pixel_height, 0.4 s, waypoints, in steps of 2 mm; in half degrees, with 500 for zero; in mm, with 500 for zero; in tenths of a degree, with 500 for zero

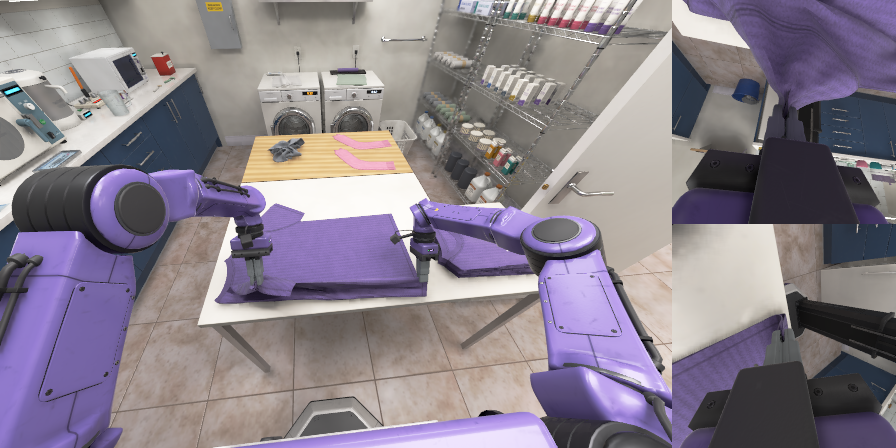R 279 646 370, 5 82 -58, 8 -58 -81, 4. L -217 553 309, 6 81 -58, 100 0 10, 6. Base. Camera 1527, 0 73 68, 100 0 0

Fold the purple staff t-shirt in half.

R420276436495500499497 L258279477488500499501 B500500500
